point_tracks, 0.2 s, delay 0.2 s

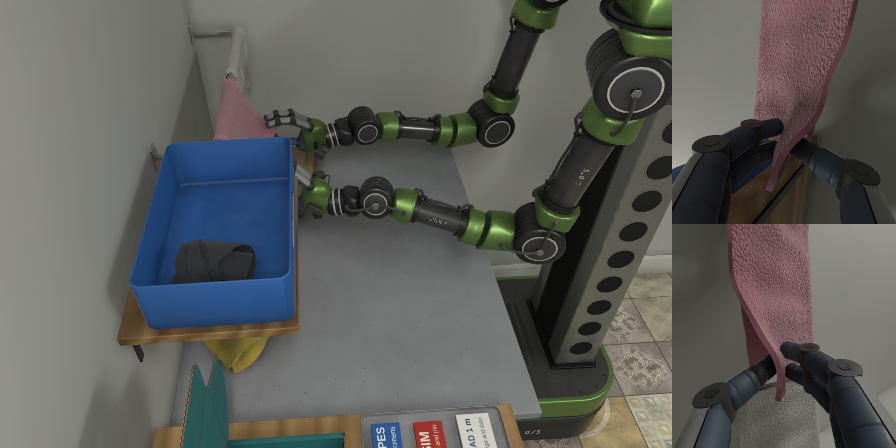R -152 -231 1325, -83 -15 -53, 49 -65 -59, 0, tips 0 -10 146, 12 5 148, -12 7 148. L -144 -103 1183, -87 -41 -27, -49 65 58, 0, tips 0 7 141, 12 -9 145, -12 -9 145. Base. Camera 1001, -3 -73 -68
0: (313.5, 135.8, 1.388)
1: (267.6, 126.9, 1.331)
2: (271.3, 120.4, 1.319)
3: (0.000, -0.010, 0.146)
4: (0.012, 0.005, 0.148)
5: (-0.012, 0.007, 0.148)
10: (316.5, 198.2, 1.216)
11: (263.8, 177.0, 1.189)
12: (267.8, 170.2, 1.177)
13: (0.000, 0.007, 0.141)
14: (0.012, -0.009, 0.145)
15: (-0.012, -0.009, 0.145)
base: (0.000, 0.000, 0.000)

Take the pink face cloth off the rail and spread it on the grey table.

0: (328.8, 128.2, 1.375)
1: (281.7, 122.3, 1.324)
2: (284.8, 115.5, 1.312)
3: (0.000, 0.017, 0.131)
4: (0.012, -0.017, 0.135)
5: (-0.012, -0.014, 0.136)
10: (333.9, 191.4, 1.204)
11: (279.5, 173.4, 1.184)
12: (282.9, 166.3, 1.172)
13: (0.000, -0.006, 0.134)
14: (0.012, 0.004, 0.139)
15: (-0.012, 0.004, 0.139)
